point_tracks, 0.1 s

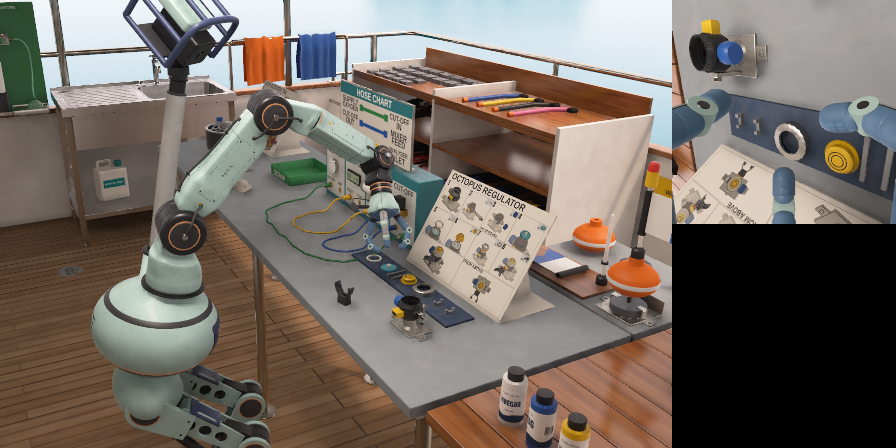R 142 63 1836, 11 95 -29, 16 28 95, 66, tips 0 -49 147, 31 18 138, -33 19 140. Base. Camera 883, 0 -92 -38
0: (382.0, 204.4, 1.871)
1: (386.5, 242.5, 1.795)
2: (389.1, 250.3, 1.877)
3: (0.000, -0.049, 0.147)
4: (0.031, 0.018, 0.138)
5: (-0.033, 0.019, 0.140)
base: (0.000, 0.000, 0.000)

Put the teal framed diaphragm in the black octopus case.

0: (380.1, 201.9, 1.876)
1: (384.9, 244.2, 1.828)
2: (389.7, 245.6, 1.892)
3: (0.000, -0.037, 0.139)
4: (0.022, 0.013, 0.132)
5: (-0.023, 0.013, 0.132)
